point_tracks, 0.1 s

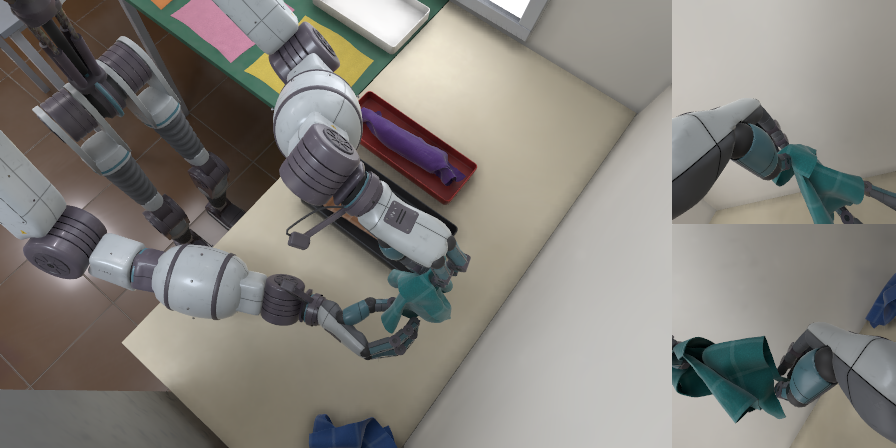R 133 173 872, 94 -35 -5, 32 89 -32, 13, tips 22 42 153, 30 74 154, 6 75 154. L 148 75 720, 39 49 78, -81 -22 54, 0, tips 22 -49 152, 29 -69 154, 6 -70 153. Base. Camera 1047, 0 -34 -94
0: (345.8, 336.4, 0.877)
1: (402.5, 306.7, 0.877)
2: (408.9, 323.3, 0.866)
3: (0.022, 0.042, 0.153)
4: (0.030, 0.074, 0.154)
5: (0.006, 0.075, 0.154)
10: (410.4, 234.3, 0.626)
11: (424.7, 269.3, 0.725)
12: (436.7, 272.9, 0.714)
13: (0.022, -0.049, 0.152)
14: (0.029, -0.069, 0.154)
15: (0.006, -0.070, 0.153)
base: (0.000, 0.000, 0.000)

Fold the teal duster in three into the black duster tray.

0: (345.7, 335.4, 0.877)
1: (403.1, 307.0, 0.875)
2: (408.3, 320.7, 0.867)
3: (0.022, 0.044, 0.153)
4: (0.030, 0.070, 0.154)
5: (0.006, 0.071, 0.154)
10: (410.4, 234.3, 0.626)
11: (424.7, 269.3, 0.725)
12: (436.6, 272.9, 0.714)
13: (0.023, -0.063, 0.147)
14: (0.029, -0.059, 0.150)
15: (0.006, -0.066, 0.152)
